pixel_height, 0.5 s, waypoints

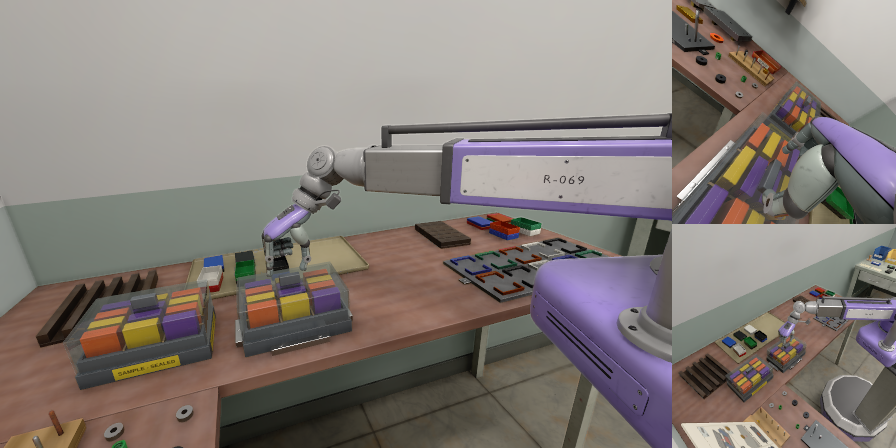R -122 300 604, 1 100 -2, -96 1 -29, 32, tips 15 12 122, 15 83 123, 6 36 85, -8 31 77, -18 32 67. Base. Camera 441, -2 33 95, 100 5 0

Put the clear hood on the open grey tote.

R282238205500500500499t500500500i500500500m500500501r500500500l500501504 B500500500
